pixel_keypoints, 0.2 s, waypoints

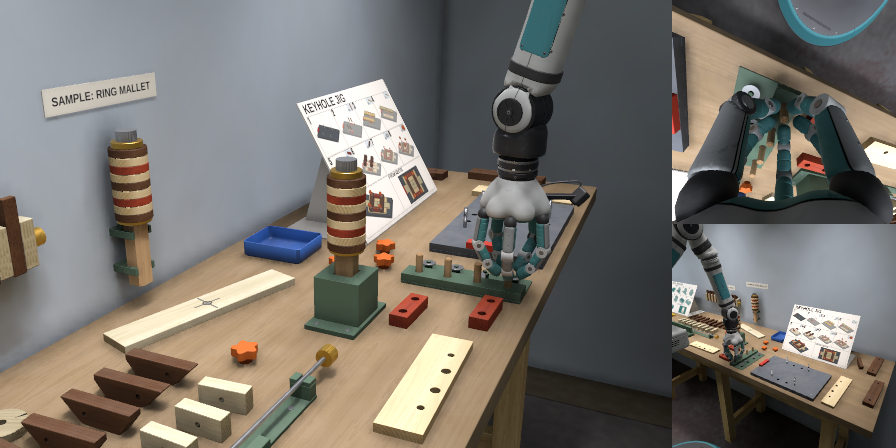R 275 69 1096, 1 95 32, -83 18 -53, 24, tips 0 -21 146, 19 -6 146, 12 16 146, -12 16 146, -18 -6 146. Base. Camera 1309, -1 -95 -32

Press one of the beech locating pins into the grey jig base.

R677457500682561501661571499t500500500i501500500m501501501r499501501l499499501
